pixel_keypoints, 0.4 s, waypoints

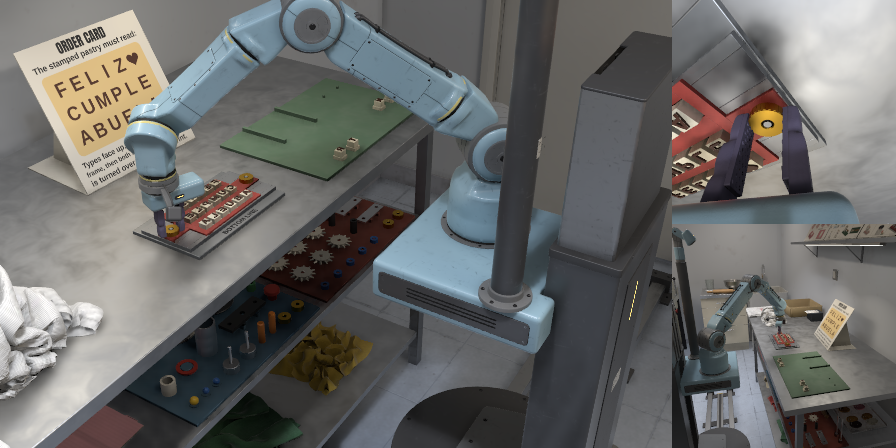R -307 9 1559, -1 84 54, -80 32 -51, 25. Base. Camera 1739, -1 -84 -55

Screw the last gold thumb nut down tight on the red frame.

R322417501340501497319507505
